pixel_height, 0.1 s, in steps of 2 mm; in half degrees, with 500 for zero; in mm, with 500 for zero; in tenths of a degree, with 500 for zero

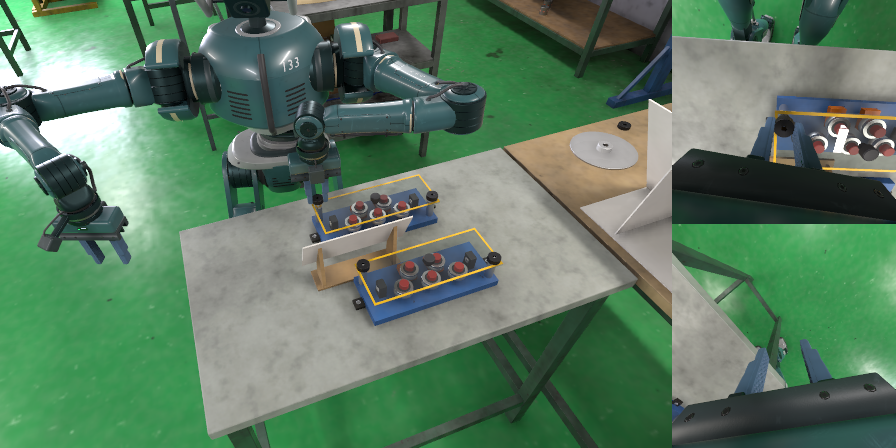R -473 664 564, 1 100 -1, -100 1 4, 45. L -68 699 765, 0 100 0, 99 0 17, 25. Base. Camera 1656, -2 72 69, 100 3 0

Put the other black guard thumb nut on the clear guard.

R111256496 L317198475500501500493
